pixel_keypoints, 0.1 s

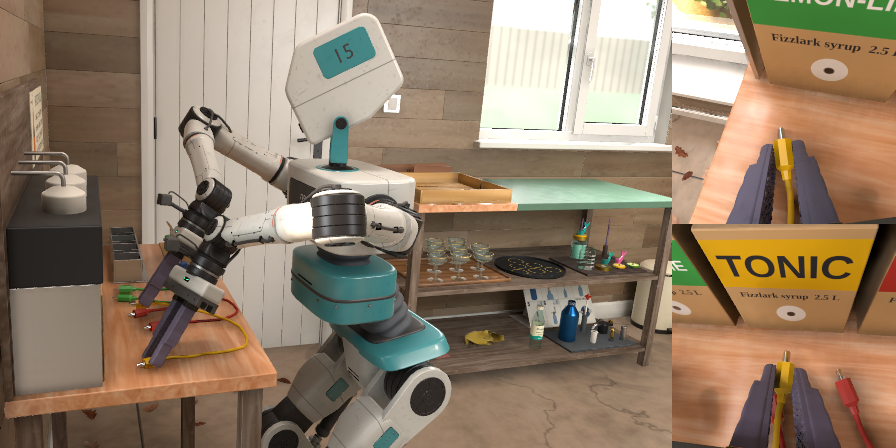R -395 156 1345, -52 84 -16, -36 -4 93, 17. L -335 244 1190, -48 86 -17, -65 -21 73, 17. Base. Camera 551, 6 -97 -23

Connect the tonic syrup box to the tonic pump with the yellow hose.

R342537500311611506310609494 L353606500317690494321696505 B500500500
